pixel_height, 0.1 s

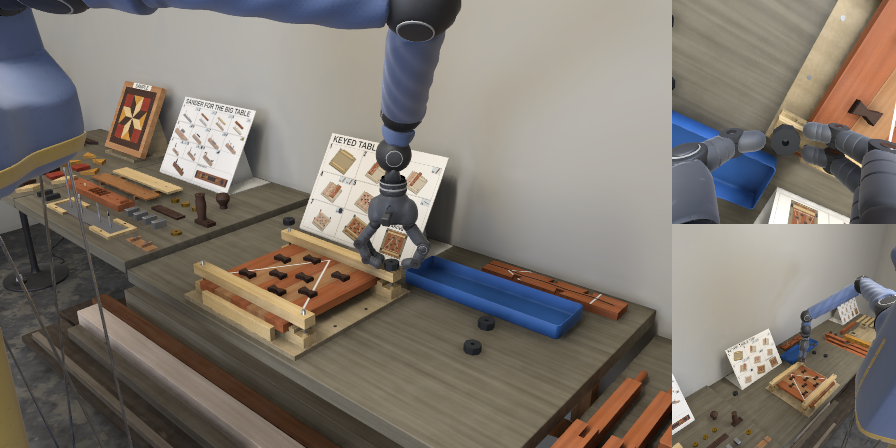R 115 635 1317, 0 100 0, -94 0 33, 42, tips 0 -33 158, 15 31 160, -15 32 160. Base. Camera 724, -1 37 93, 100 2 0

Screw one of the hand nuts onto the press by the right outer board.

R391265089500455500501i500500500m500500500 B500500500
